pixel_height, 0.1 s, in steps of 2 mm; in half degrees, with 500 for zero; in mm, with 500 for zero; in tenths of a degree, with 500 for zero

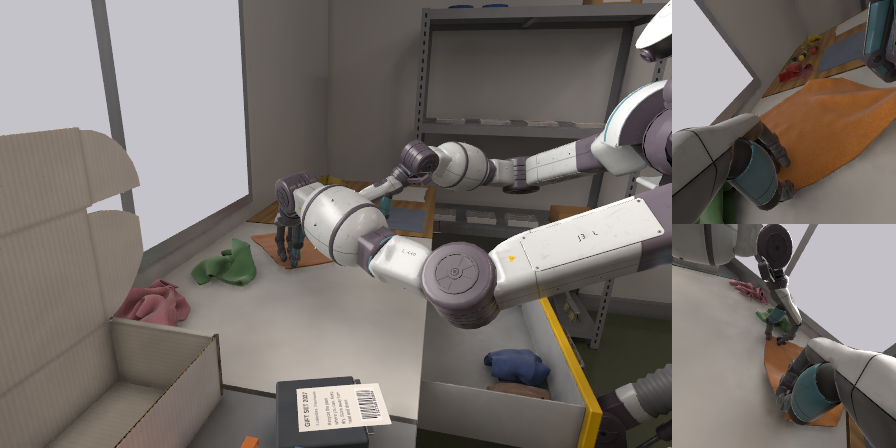R 99 402 1152, -11 99 -1, -99 -11 -7, 0, tips 22 55 150, 30 67 153, 6 68 153. L -116 450 1071, -2 100 4, 41 5 -91, 20, tips 21 -38 153, 30 -79 154, 6 -79 154. Base. Camera 1273, 0 31 95, 100 -1 0

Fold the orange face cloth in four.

R368231435t503517493i499487494m500495498 L290257410500500500480t503476492i500515495m500508497 B500500500
